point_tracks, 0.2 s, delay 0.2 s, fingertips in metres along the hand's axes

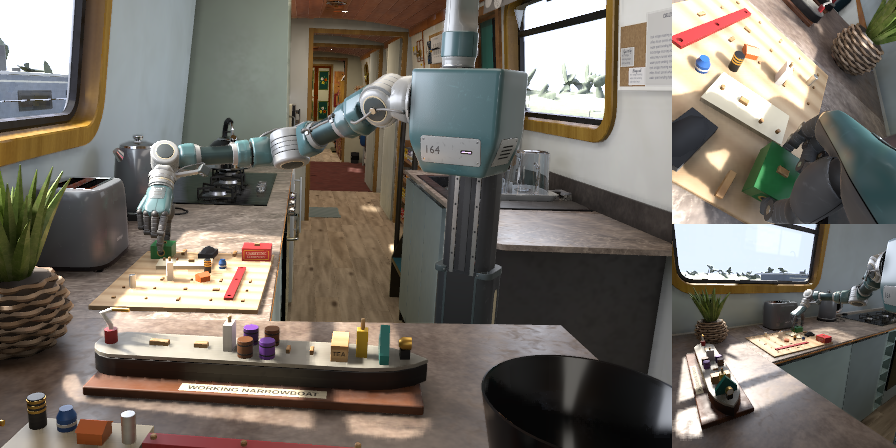R -416 47 1468, -3 98 19, 5 19 -98, 35, tips 15 13 125, 15 81 126, 6 44 74, -10 40 66, -21 39 59. Base. Camera 419, 4 -98 -21
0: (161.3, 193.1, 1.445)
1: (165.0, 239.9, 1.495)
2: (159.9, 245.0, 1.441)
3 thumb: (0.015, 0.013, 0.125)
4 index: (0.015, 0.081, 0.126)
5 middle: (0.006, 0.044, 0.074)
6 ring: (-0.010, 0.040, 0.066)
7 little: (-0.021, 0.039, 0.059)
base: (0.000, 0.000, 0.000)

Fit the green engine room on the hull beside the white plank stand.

0: (162.4, 170.1, 1.401)
1: (165.3, 219.7, 1.443)
2: (161.6, 222.8, 1.405)
3 thumb: (0.016, 0.028, 0.122)
4 index: (0.016, 0.068, 0.123)
5 middle: (0.006, 0.044, 0.069)
6 ring: (-0.010, 0.040, 0.061)
7 little: (-0.020, 0.039, 0.056)
